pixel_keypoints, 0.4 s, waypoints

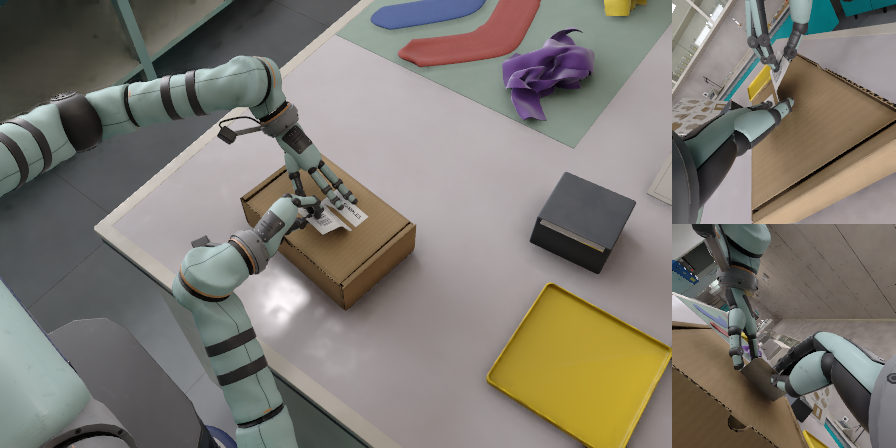R -39 -14 995, 56 -2 83, 47 -82 -33, 0, tips 13 33 103, 18 44 105, 4 45 104. L -44 -63 1104, 11 59 80, -77 -46 44, 40, tips 58 -73 73, 29 -122 80, 4 -130 85. Base. Camera 924, -6 -57 -82

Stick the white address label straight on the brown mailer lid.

R411522517467505507471490503t500508497i499491496m500496499 L463372502461434501485455504t500500500i501499499m499501499 B500500500
